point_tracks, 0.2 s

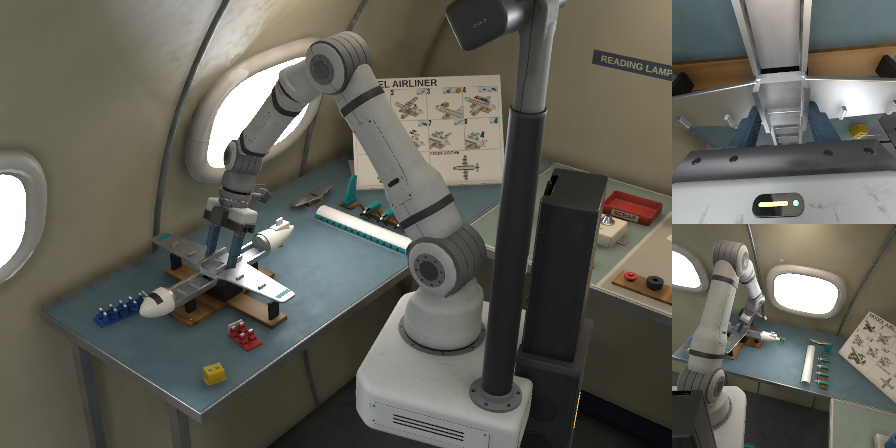R -250 73 1869, -24 95 19, 78 31 -55, 55. Base. Camera 1080, 0 -87 -49
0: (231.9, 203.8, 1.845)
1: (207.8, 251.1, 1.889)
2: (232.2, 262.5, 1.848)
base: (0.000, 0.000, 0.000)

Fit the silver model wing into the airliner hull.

0: (232.0, 206.4, 1.849)
1: (209.4, 254.2, 1.890)
2: (230.8, 264.3, 1.854)
